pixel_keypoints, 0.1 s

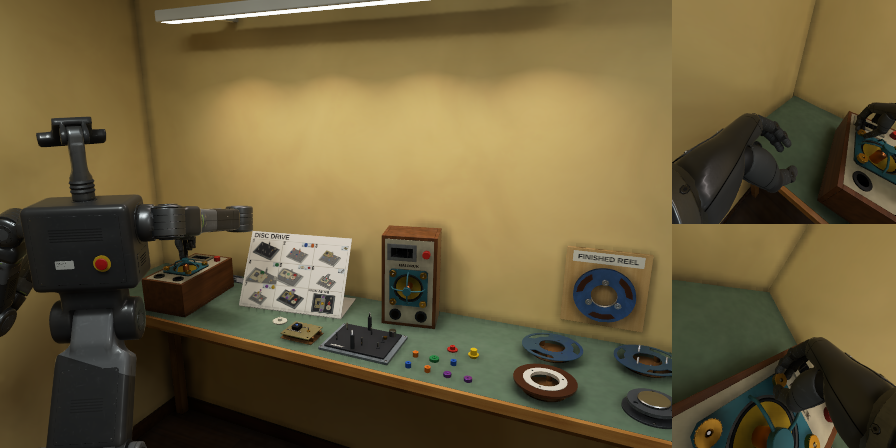R -627 140 2130, 2 96 26, -18 -25 95, 14, tips 15 33 124, 24 62 125, 6 62 124, -9 41 58, -21 40 52. L -873 126 1947, 66 59 47, 42 23 -88, 29, tips 15 -25 124, 24 -68 125, 6 -69 126, -10 -40 66, -21 -39 60. Base. Camera 836, -2 -96 -26

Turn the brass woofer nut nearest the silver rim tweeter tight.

R345508500346550503349548497t502512496i499492497m500494497r499501498l500501499 L240521500268552497268545502t500501500m500500500r500500499l500500500 B500500500
